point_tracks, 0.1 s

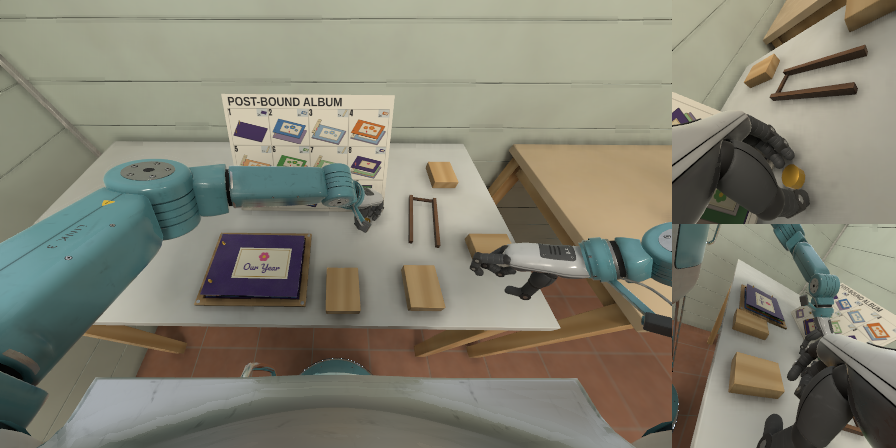R 300 115 436, -24 61 75, -85 -51 15, 30, tips 16 16 107, 16 77 108, 7 44 74. L 85 -10 630, 0 58 81, -72 56 -41, 38, tips 15 -21 124, 24 -73 125, 6 -74 125. Base. Head 0 54. Camera 1362, 0 -58 -81
0: (547.7, 249.8, 0.346)
1: (501.2, 289.1, 0.433)
2: (477.1, 275.1, 0.440)
3: (0.016, 0.016, 0.107)
4: (0.016, 0.077, 0.108)
5: (0.007, 0.044, 0.074)
10: (370.9, 189.2, 0.533)
11: (358.3, 225.1, 0.619)
12: (371.9, 213.7, 0.642)
13: (0.015, -0.021, 0.124)
14: (0.024, -0.073, 0.125)
15: (0.006, -0.074, 0.125)
base: (0.000, 0.000, 0.000)
head: (0.001, 0.948)

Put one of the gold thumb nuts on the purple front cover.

0: (547.7, 249.8, 0.346)
1: (501.1, 289.0, 0.433)
2: (477.2, 275.1, 0.440)
3: (0.015, 0.016, 0.107)
10: (371.0, 189.3, 0.533)
11: (358.6, 225.0, 0.619)
12: (371.8, 214.0, 0.642)
13: (0.015, -0.023, 0.124)
14: (0.024, -0.070, 0.125)
15: (0.006, -0.071, 0.125)
